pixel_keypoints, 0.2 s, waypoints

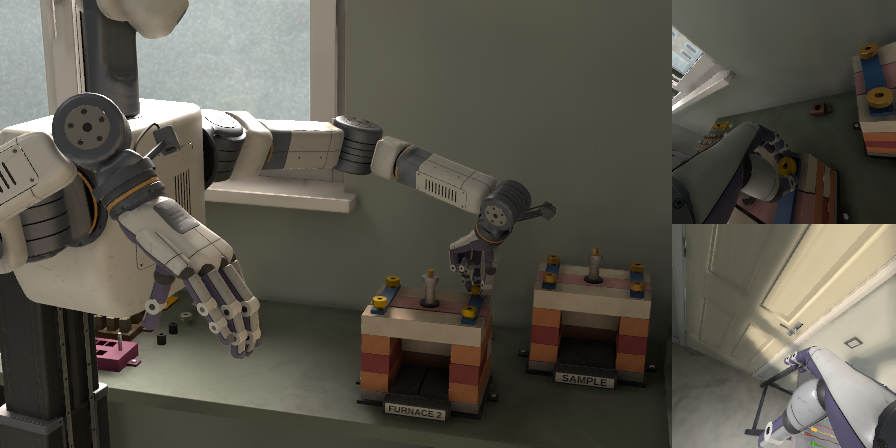R -138 106 1016, -1 95 30, 91 13 -39, 96, tips 15 -12 123, 21 106 124, 4 106 125, -13 107 122, -28 104 102. L 274 122 1928, -1 95 30, 37 28 -89, 20, tips 16 -29 124, 24 -65 125, 6 -64 125, -10 -40 63, -21 -40 57. Base. Camera 896, 0 -95 -30

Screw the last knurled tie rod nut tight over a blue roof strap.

R358485500t500500500 L644503500641595503641589497t500483495i499508498m500508497r500500498l501499499 B500500500
